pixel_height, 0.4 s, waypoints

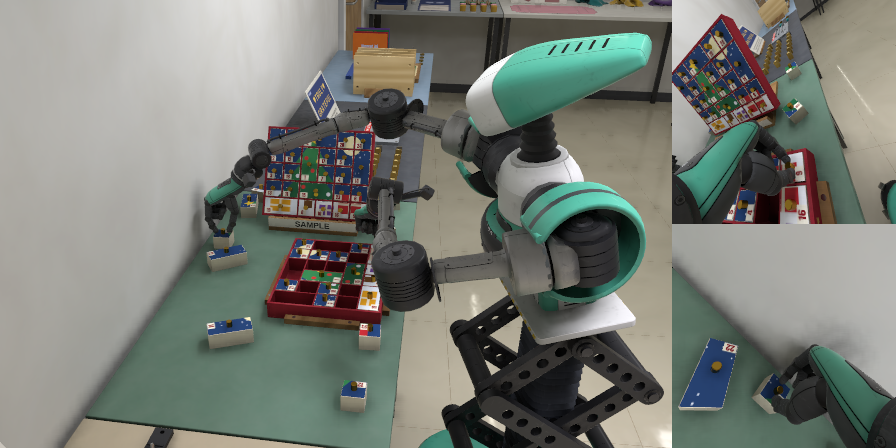R -291 776 1466, 0 100 0, -100 0 -4, 9, tips 15 30 124, 15 64 126, 7 44 74, -10 40 66, -21 39 59. L 103 772 1375, 2 100 2, 20 1 -98, 1, tips 15 -35 125, 16 -57 126, 7 -44 68, -10 -41 60, -21 -40 55. Base. Camera 826, 0 46 89, 100 0 0

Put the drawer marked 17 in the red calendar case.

R221227049500500500495t500505500i500495500m500500500r500500500l500500500 L377243053500500499499t500496499i501504499m500500500r500500500l501501501 B500500500
